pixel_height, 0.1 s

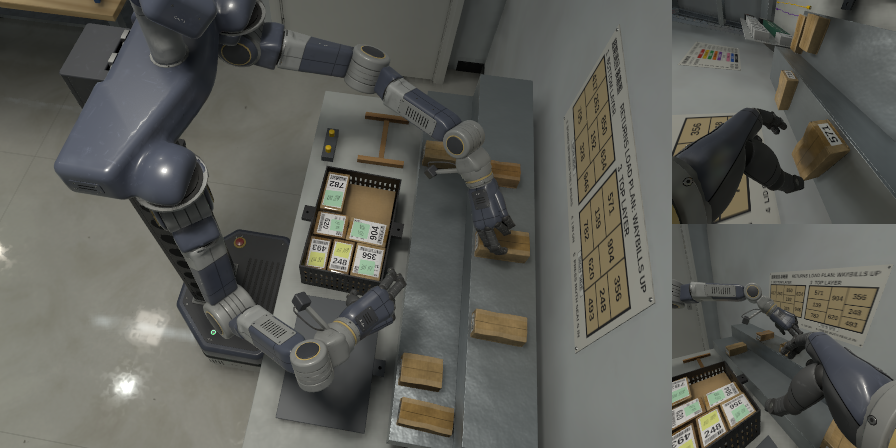R 80 1000 398, 13 71 69, 86 -42 27, 75, tips 15 2 124, 24 92 125, 7 92 125, -10 41 66, -22 39 60. L 377 1058 553, 64 76 -10, 16 0 99, 80, tips 15 1 125, 24 -94 126, 6 -95 125, -10 -41 66, -21 -39 59. Base. Camera 1312, 0 88 47, 100 0 0

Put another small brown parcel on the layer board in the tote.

R372283311500500500501t500500500i500501500m500500500r500500500l500500500 L499229254500500500501t500500500i500500500m500500500r500500500l499500500 B500500500
